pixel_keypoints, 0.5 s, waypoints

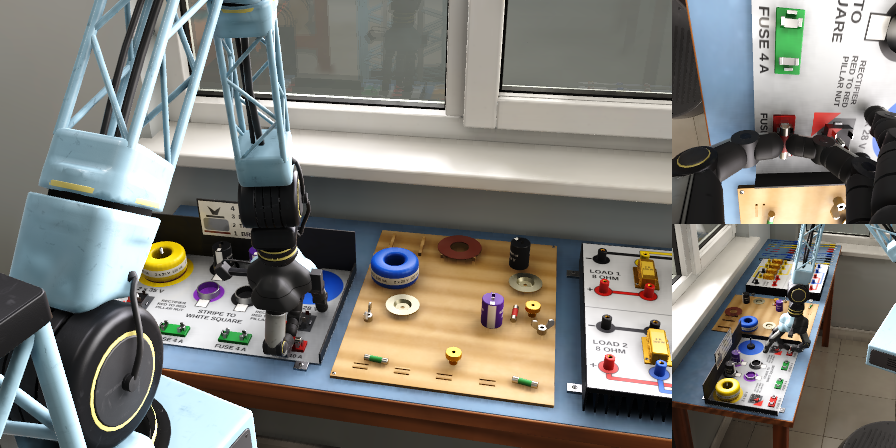R -76 187 1291, 6 80 59, 23 -59 77, 2, tips 0 -13 156, 30 96 176, 0 12 159, -30 96 176. Base. Camera 841, -4 -85 -52

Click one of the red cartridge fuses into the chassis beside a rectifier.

R445584499450677497454660500t500499501i500500500m500501501r500500500 B500500500
